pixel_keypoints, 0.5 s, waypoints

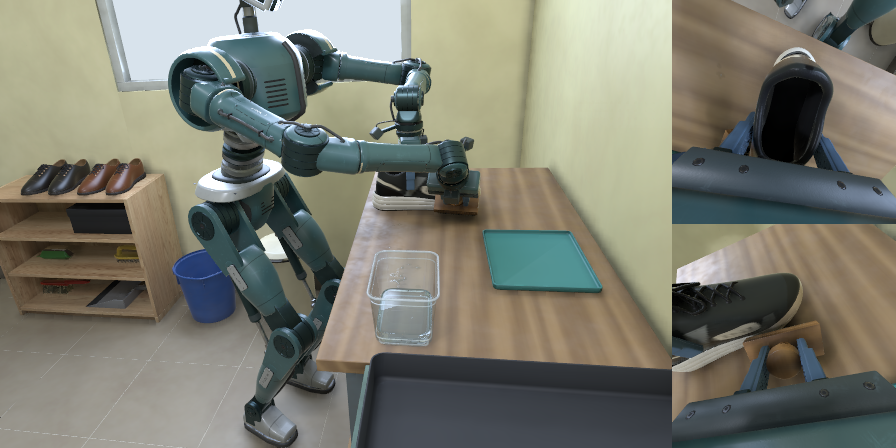R 291 -58 1196, 27 36 89, 94 11 -33, 37. L 190 -116 1282, 7 90 43, 5 -43 90, 69. Base. Camera 517, -7 -91 -42

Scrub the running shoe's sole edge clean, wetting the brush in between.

R562446510566465508575465519 L571365500570425496573441503 B500500500
